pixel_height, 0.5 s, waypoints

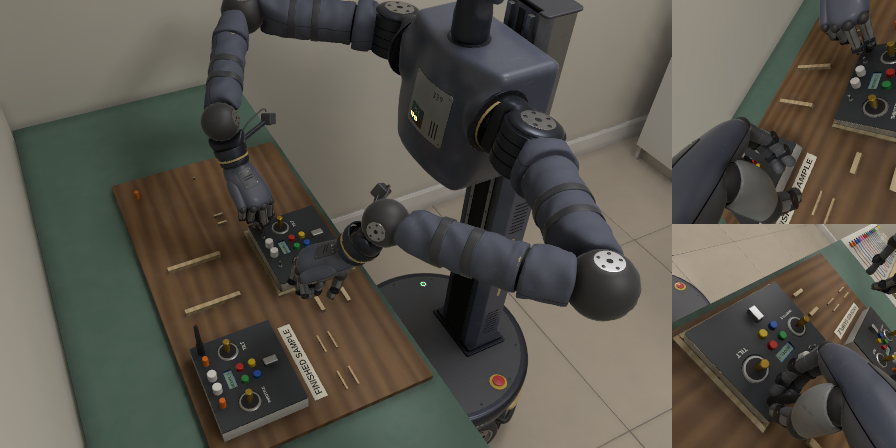R -157 947 998, -10 99 13, 63 16 -76, 5, tips 15 37 124, 24 58 125, 6 57 125, -10 41 57, -22 41 52. L -21 880 747, 0 100 0, 98 0 -18, 23, tips 15 -28 125, 23 -66 126, 7 -66 125, -10 -40 66, -22 -39 60. Base. Camera 1018, 1 69 72, 100 -1 0

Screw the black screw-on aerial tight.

R256218072499592499495t501511496i499495498m500496498r500502499l500501499 L319290138501500500501t500500500i500499500m500499500r500500499l500500500
